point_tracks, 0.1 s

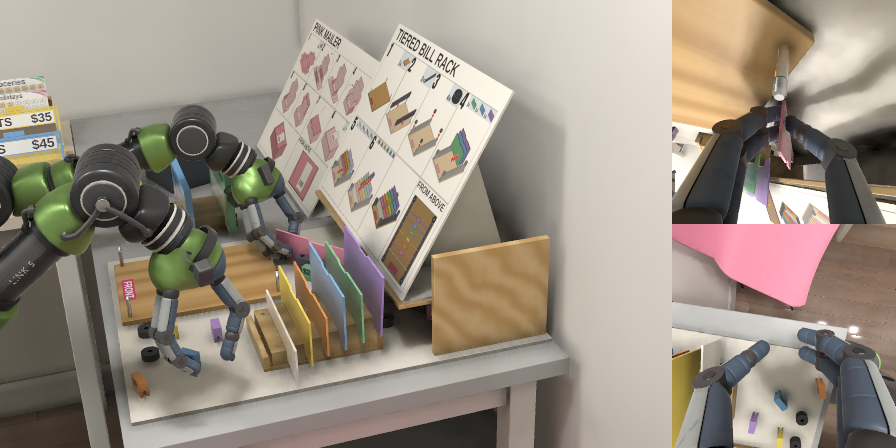R -152 155 1135, 18 96 19, -86 25 -44, 31, tips 0 -25 145, 12 23 146, -12 23 146. L -81 39 1538, 40 91 -7, 76 -29 58, 0, tips 0 8 145, 12 -7 146, -12 -5 145. Base. Camera 691, -5 -91 -41
0: (184.9, 256.6, 1.111)
1: (226.1, 347.1, 1.146)
2: (186.6, 360.5, 1.123)
3: (0.000, -0.025, 0.145)
4: (0.012, 0.023, 0.146)
5: (-0.012, 0.023, 0.146)
10: (254.8, 179.4, 1.546)
11: (289.6, 245.5, 1.543)
12: (279.8, 249.3, 1.532)
13: (0.000, 0.008, 0.145)
14: (0.012, -0.007, 0.146)
15: (-0.012, -0.005, 0.145)
base: (0.000, 0.000, 0.000)

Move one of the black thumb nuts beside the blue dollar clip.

0: (184.8, 256.6, 1.111)
1: (226.1, 347.1, 1.146)
2: (186.4, 360.5, 1.123)
10: (255.1, 174.0, 1.543)
11: (288.2, 241.2, 1.540)
12: (277.7, 244.9, 1.528)
13: (0.000, -0.016, 0.132)
14: (0.012, 0.016, 0.131)
15: (-0.012, 0.020, 0.129)
